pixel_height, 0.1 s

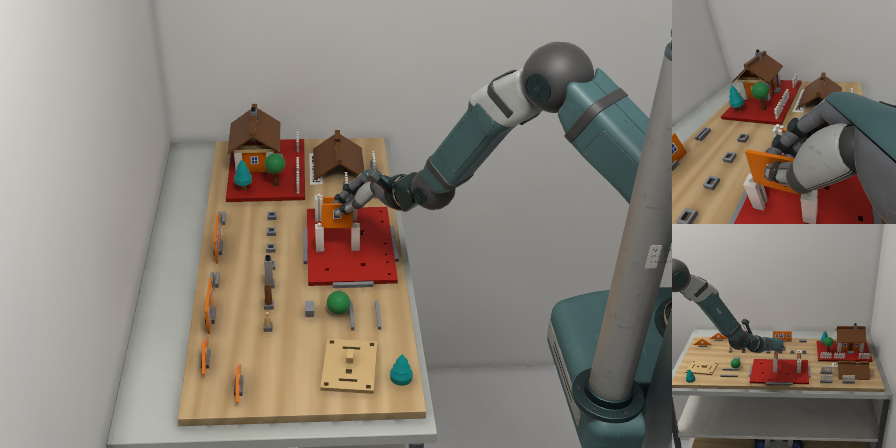R 2 994 1402, -74 68 2, 1 -2 100, 0, tips 15 38 124, 24 54 125, 6 54 126. Base. Camera 1118, 0 59 81, 100 1 0

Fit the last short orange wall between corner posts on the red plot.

R339208124500500500499t501506498i499497499m500496499
